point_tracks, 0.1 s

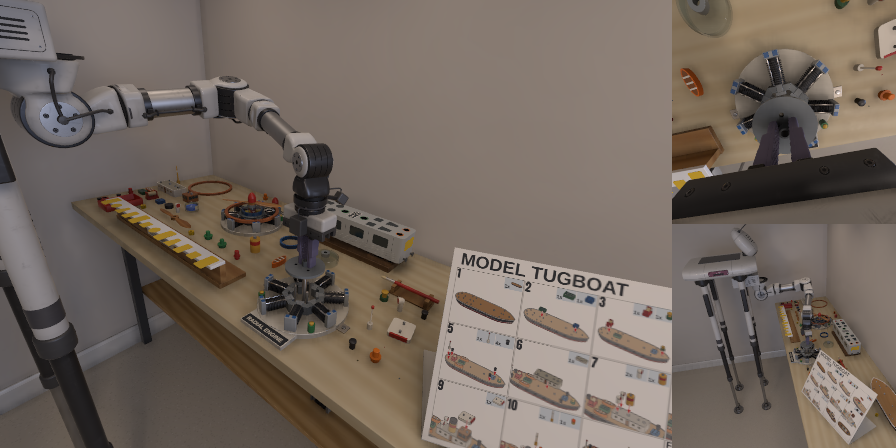R -64 80 724, -8 91 41, 80 31 -52, 15. Base. Camera 501, 8 -91 -41
0: (309.0, 209.2, 0.675)
1: (300.5, 256.2, 0.733)
2: (312.2, 261.9, 0.715)
base: (0.000, 0.000, 0.000)

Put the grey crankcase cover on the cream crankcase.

0: (308.9, 209.9, 0.677)
1: (301.6, 257.3, 0.733)
2: (310.9, 261.8, 0.718)
